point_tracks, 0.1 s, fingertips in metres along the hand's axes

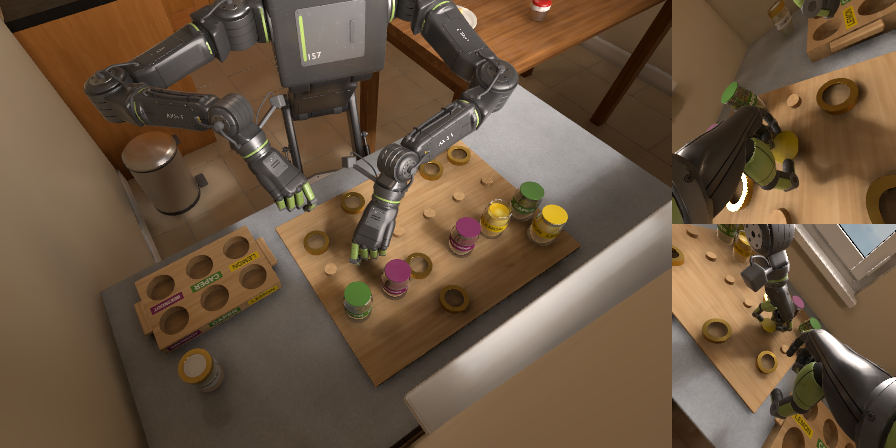R -91 -49 844, 5 56 83, 79 48 -37, 37, tips 15 11 113, 15 83 114, 7 44 74, -10 40 66, -21 39 59. L 67 59 894, 4 55 83, 47 -74 48, 28, tips 16 -18 107, 16 -77 108, 7 -43 68, -10 -40 60, -21 -39 55. Base. Camera 1650, -4 -55 -83
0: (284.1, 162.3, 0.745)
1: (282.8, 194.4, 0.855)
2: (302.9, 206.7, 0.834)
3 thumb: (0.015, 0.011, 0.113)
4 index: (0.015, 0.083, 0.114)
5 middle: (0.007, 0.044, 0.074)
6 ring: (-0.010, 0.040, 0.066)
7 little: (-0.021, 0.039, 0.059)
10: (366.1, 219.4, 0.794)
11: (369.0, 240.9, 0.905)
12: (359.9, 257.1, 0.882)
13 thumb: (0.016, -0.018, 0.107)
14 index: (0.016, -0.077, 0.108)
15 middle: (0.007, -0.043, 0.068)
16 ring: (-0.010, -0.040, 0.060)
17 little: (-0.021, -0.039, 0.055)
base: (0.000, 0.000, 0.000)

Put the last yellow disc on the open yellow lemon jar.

0: (284.0, 162.3, 0.745)
1: (282.7, 194.4, 0.855)
2: (302.8, 206.7, 0.834)
10: (366.2, 217.5, 0.787)
11: (367.8, 241.9, 0.895)
12: (361.4, 253.1, 0.879)
13 thumb: (0.016, -0.021, 0.106)
14 index: (0.016, -0.073, 0.107)
15 middle: (0.007, -0.044, 0.066)
16 ring: (-0.010, -0.041, 0.058)
17 little: (-0.021, -0.040, 0.053)
